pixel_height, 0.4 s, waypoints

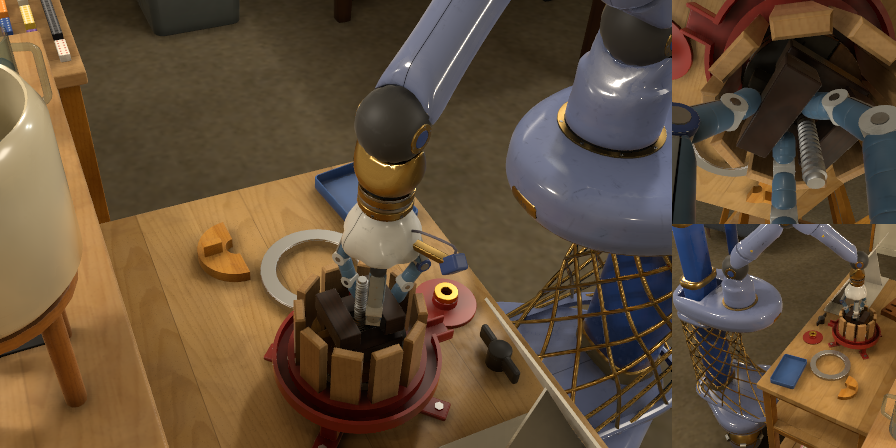R 66 689 622, 0 100 0, -92 0 -39, 31, tips 0 -27 147, 19 11 146, -19 11 146. Base. Camera 843, 2 68 74, 100 -3 0

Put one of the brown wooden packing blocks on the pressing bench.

R369233253501497500484t500507498i501497500m500496499
